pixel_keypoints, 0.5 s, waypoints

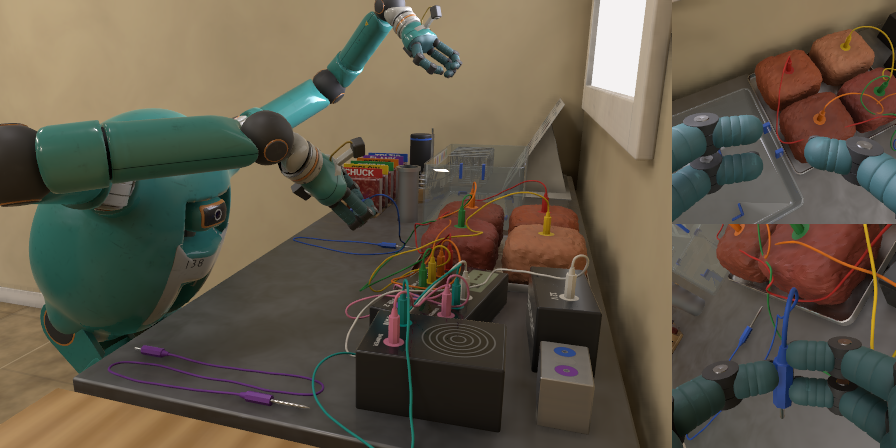R 46 -30 909, 59 36 72, 31 73 -61, 3, tips 0 -11 129, 12 9 131, -12 9 130. L 245 -331 1222, 50 78 -37, -75 18 -64, 22, tips 0 20 130, 12 -20 131, -12 -19 130. Base. Camera 346, -1 -97 -26

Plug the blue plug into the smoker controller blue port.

R471471443541485412545493410t500518486i500484490m500482489 L579222500602275498616275501t500500500i500500499m500500500 B500500500
